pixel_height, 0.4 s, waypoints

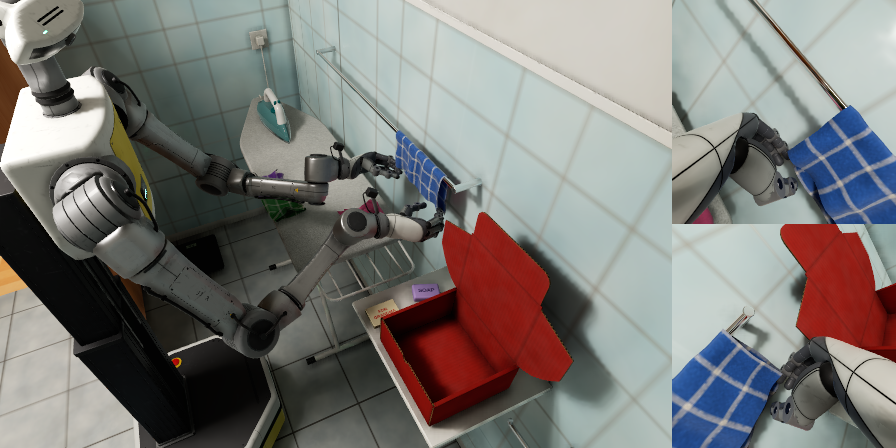R 205 772 827, 58 22 78, 78 13 -61, 27, tips 15 29 134, 25 72 136, 7 72 135, -11 73 131. L 135 775 1000, 90 19 -39, -36 -18 -92, 26, tips 15 -30 134, 25 -71 136, 7 -72 135, -11 -72 131. Base. Camera 999, -4 70 71, 100 6 0

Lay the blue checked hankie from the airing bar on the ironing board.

R430199260500500500501t500500500i500501500m500500499 L396162257500500499501t500500500 B500500500
